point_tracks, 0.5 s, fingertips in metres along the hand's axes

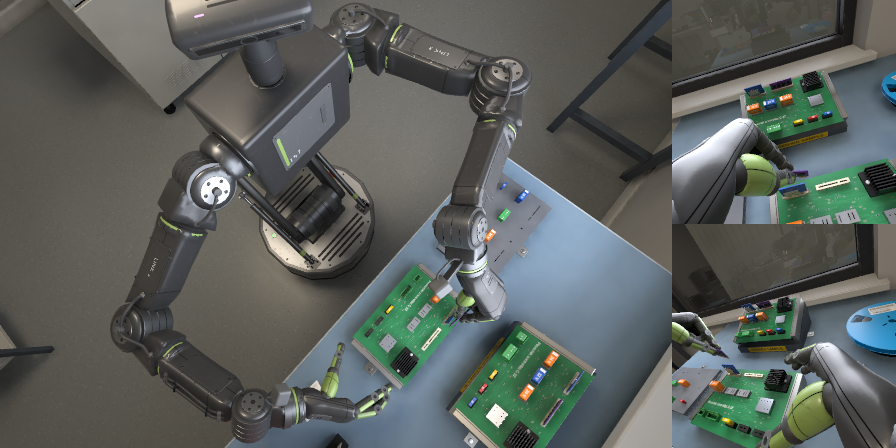R 54 286 684, 58 -48 65, 76 61 -23, 96, tips 15 -12 123, 21 106 124, 4 106 125, -13 107 122, -28 104 102. L 246 180 676, -15 57 81, -82 -53 22, 0, tips 14 -41 125, 17 -52 126, 6 -45 63, -10 -43 56, -22 -42 51. Base. Camera 842, -6 -28 -96
0: (325.6, 420.0, 0.606)
1: (339.8, 347.6, 0.697)
2: (385.6, 389.1, 0.671)
3 thumb: (0.015, -0.012, 0.123)
4 index: (0.021, 0.106, 0.124)
5 middle: (0.004, 0.106, 0.125)
6 ring: (-0.013, 0.107, 0.122)
7 little: (-0.028, 0.104, 0.102)
10: (493.1, 289.9, 0.579)
11: (456.7, 312.2, 0.679)
12: (465.9, 318.2, 0.674)
13 thumb: (0.014, -0.041, 0.125)
14 index: (0.017, -0.052, 0.126)
15 middle: (0.006, -0.045, 0.063)
16 ring: (-0.010, -0.043, 0.056)
17 little: (-0.022, -0.042, 0.051)
base: (0.000, 0.000, 0.000)

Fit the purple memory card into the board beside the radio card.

0: (325.5, 420.1, 0.606)
1: (339.7, 347.8, 0.697)
2: (385.5, 389.3, 0.671)
10: (460.9, 317.7, 0.612)
11: (431.1, 335.5, 0.711)
12: (439.8, 341.3, 0.706)
13 thumb: (0.021, -0.065, 0.115)
14 index: (0.021, -0.032, 0.117)
16 ring: (-0.011, -0.042, 0.057)
17 little: (-0.021, -0.042, 0.051)
